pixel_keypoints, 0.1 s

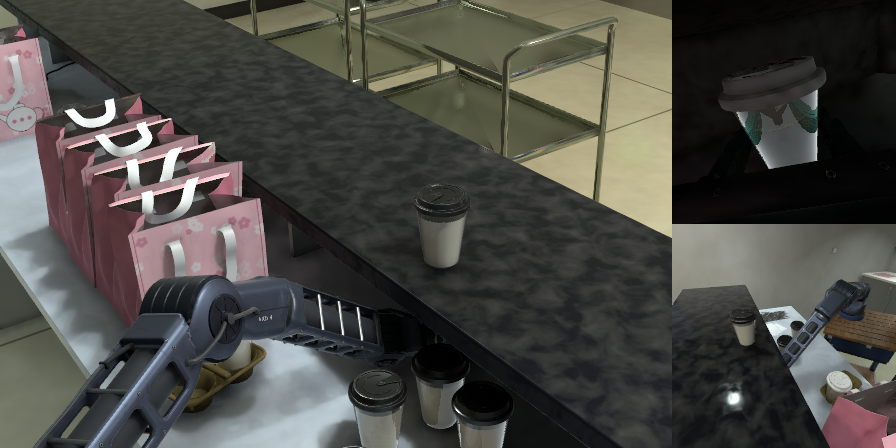R 303 184 1725, 99 -9 11, 14 47 -87, 72. Camera 1884, -5 -88 -48

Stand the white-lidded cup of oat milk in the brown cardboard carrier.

R597660499656630498669670500
